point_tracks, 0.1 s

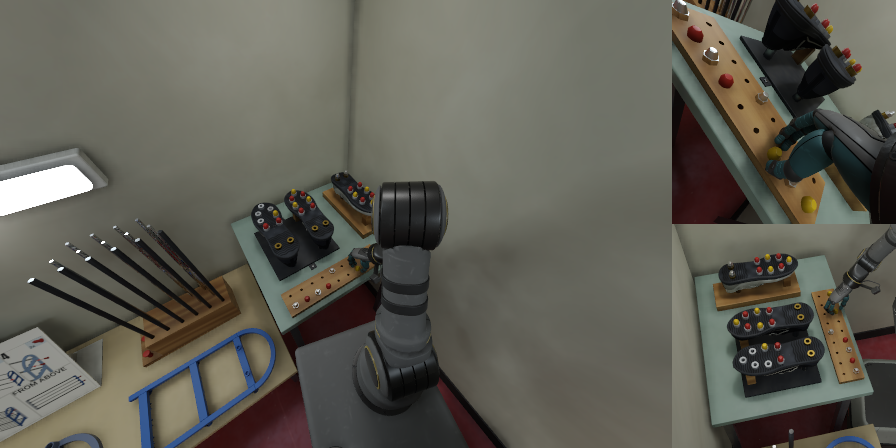R 77 148 775, 0 66 75, -74 -50 45, 24, tips 13 21 104, 20 57 105, 6 57 105. Base. Camera 1490, 0 -66 -75
0: (360.0, 245.5, 0.685)
1: (362.2, 269.7, 0.765)
2: (352.3, 262.3, 0.784)
3: (0.013, 0.021, 0.104)
4: (0.020, 0.057, 0.105)
5: (0.006, 0.057, 0.105)
base: (0.000, 0.000, 0.000)

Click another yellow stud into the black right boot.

0: (359.8, 246.1, 0.687)
1: (361.1, 269.4, 0.769)
2: (353.1, 263.4, 0.785)
3: (0.012, 0.025, 0.104)
4: (0.020, 0.054, 0.105)
5: (0.006, 0.052, 0.105)
